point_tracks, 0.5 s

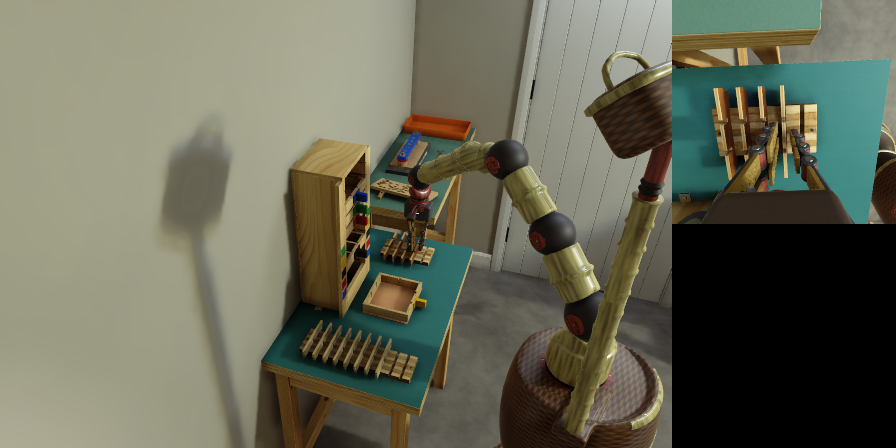R 290 74 2032, 3 83 56, 93 19 -32, 19. Base. Camera 1268, -3 -82 -56
0: (417.2, 215.5, 1.966)
1: (410.2, 242.4, 2.038)
2: (420.6, 244.5, 2.026)
base: (0.000, 0.000, 0.000)

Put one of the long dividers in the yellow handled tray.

0: (416.9, 217.6, 1.970)
1: (412.5, 244.8, 2.040)
2: (417.9, 245.9, 2.034)
